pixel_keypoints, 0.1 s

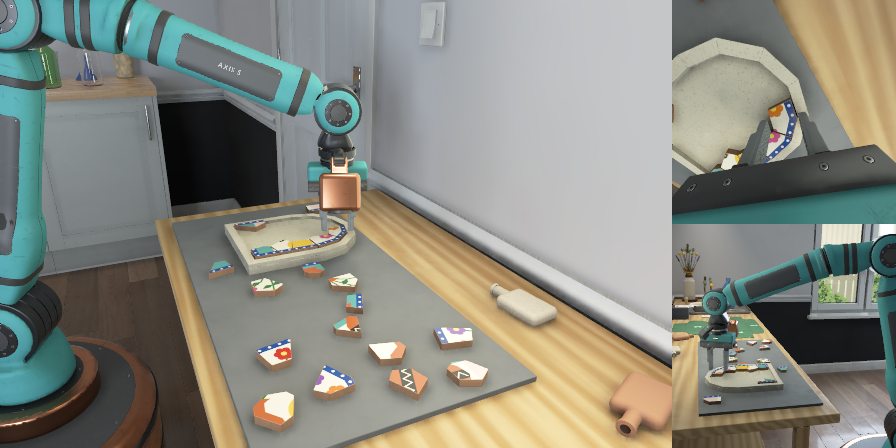R 3 -1 995, 1 92 38, 100 -2 3, 41. Camera 1204, 0 -93 -38

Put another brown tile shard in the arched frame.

R499403464484495463516493467
